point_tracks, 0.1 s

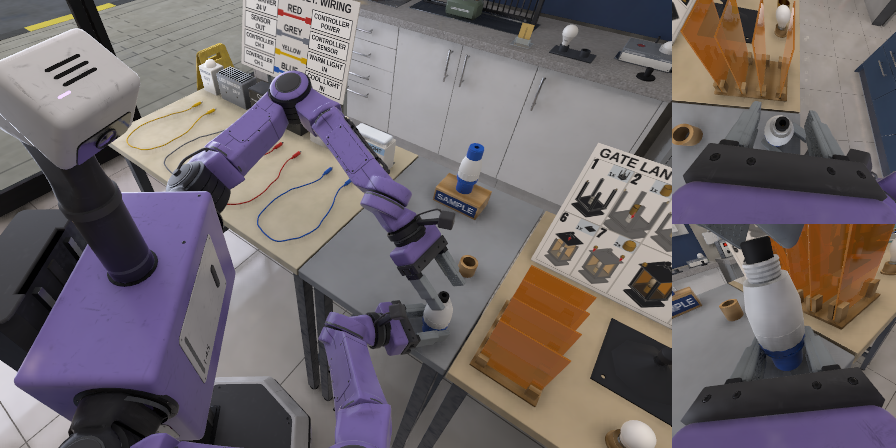R 207 206 821, 93 -1 37, 27 70 -66, 52. L 206 126 737, 56 82 12, -68 54 -50, 62. Base. Camera 769, 0 -68 -73
0: (383.2, 327.9, 0.777)
1: (426.8, 307.0, 0.845)
2: (441.8, 336.8, 0.798)
10: (411.0, 238.1, 0.722)
11: (432.9, 304.5, 0.716)
12: (456.7, 277.2, 0.757)
base: (0.000, 0.000, 0.000)

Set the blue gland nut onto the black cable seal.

0: (383.2, 327.9, 0.777)
1: (427.8, 308.9, 0.842)
2: (440.8, 334.7, 0.801)
10: (411.4, 219.9, 0.719)
11: (432.6, 286.5, 0.715)
12: (455.1, 260.3, 0.759)
